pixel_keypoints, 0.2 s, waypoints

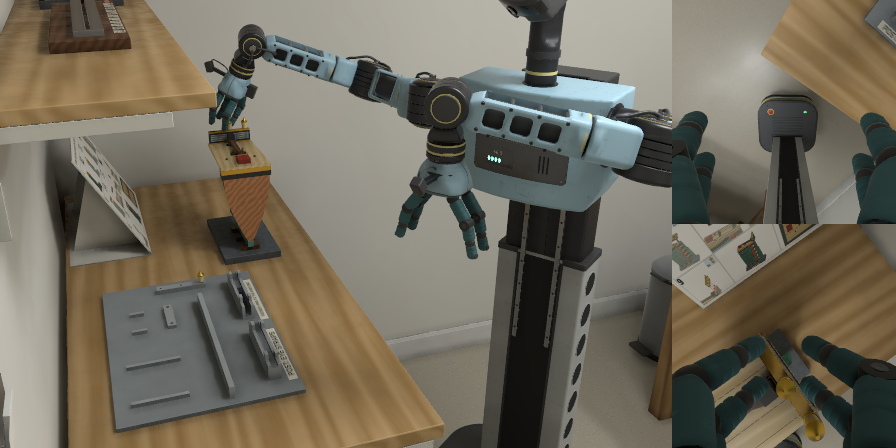R -287 -263 1864, -39 78 49, 28 -40 87, 26, tips 19 -21 131, 19 21 131, -19 21 131, -19 -21 131. L 170 20 1193, 1 91 41, -79 -24 56, 112, tips 19 66 131, 19 -66 131, -19 -66 131, -19 66 131. Base. Camera 822, -1 -91 -41

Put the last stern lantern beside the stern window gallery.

R402278498382344496390335500t500499500i500501500m500500500r500500500 L607413500 B500500500
